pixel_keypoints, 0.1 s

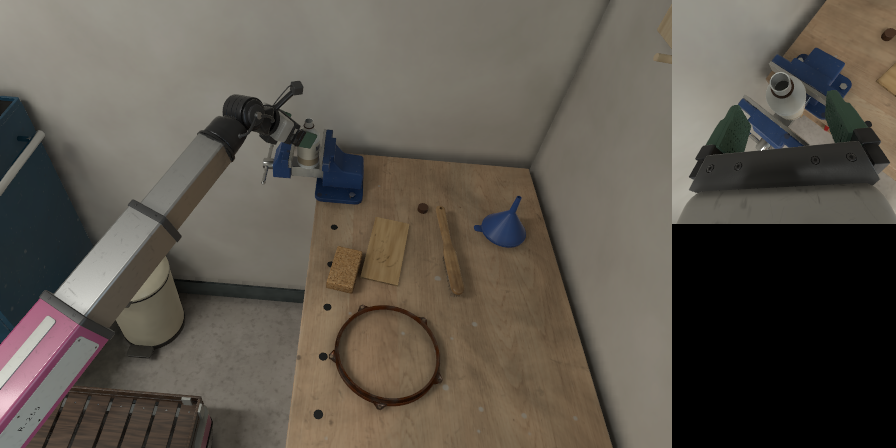R -97 -234 1211, 56 4 83, 65 59 -47, 94. Camera 1822, 6 -66 -75

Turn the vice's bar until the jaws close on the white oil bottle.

R402342492436345478450369490
